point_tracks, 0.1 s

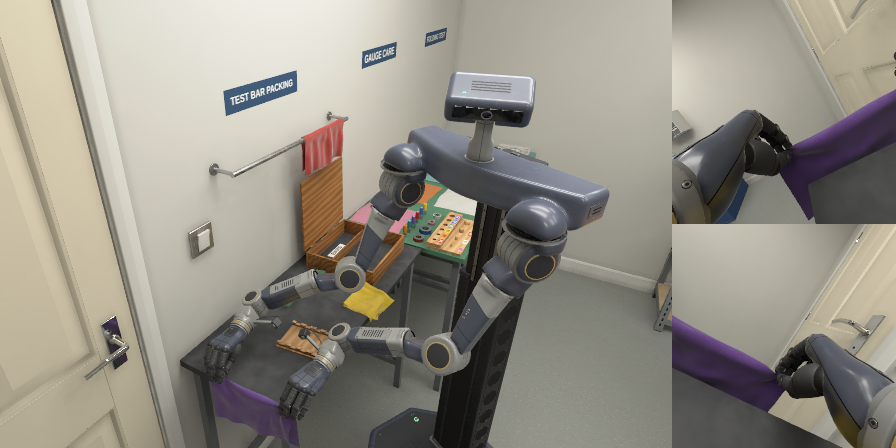R -313 419 1272, -19 97 -15, -39 -22 -89, 0, tips 13 45 123, 21 57 126, 4 57 125, -12 51 121, -27 53 110. L -126 473 1180, -44 90 -2, 39 21 90, 0, tips 15 -44 123, 21 -56 125, 4 -55 124, -12 -50 120, -27 -53 109. Base. Camera 1831, 1 -88 -48
0: (230.5, 332.3, 1.291)
1: (222.7, 376.2, 1.281)
2: (218.2, 376.7, 1.264)
3: (0.013, 0.045, 0.123)
4: (0.021, 0.057, 0.126)
5: (0.004, 0.057, 0.125)
6: (-0.012, 0.051, 0.121)
7: (-0.027, 0.053, 0.110)
10: (305.9, 366.8, 1.182)
11: (287.1, 409.2, 1.189)
12: (283.3, 410.4, 1.171)
13: (0.015, -0.044, 0.123)
14: (0.021, -0.056, 0.125)
15: (0.004, -0.055, 0.124)
16: (-0.012, -0.050, 0.120)
17: (-0.027, -0.053, 0.109)
base: (0.000, 0.000, 0.000)

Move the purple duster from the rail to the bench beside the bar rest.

0: (234.7, 332.3, 1.308)
1: (226.9, 375.7, 1.298)
2: (222.5, 376.2, 1.280)
3: (0.017, 0.060, 0.117)
4: (0.020, 0.044, 0.121)
5: (0.005, 0.054, 0.123)
7: (-0.027, 0.054, 0.110)
10: (309.5, 366.0, 1.200)
11: (290.7, 408.0, 1.205)
12: (287.0, 409.1, 1.187)
13: (0.017, -0.058, 0.117)
14: (0.020, -0.046, 0.121)
15: (0.004, -0.051, 0.123)
17: (-0.028, -0.053, 0.109)
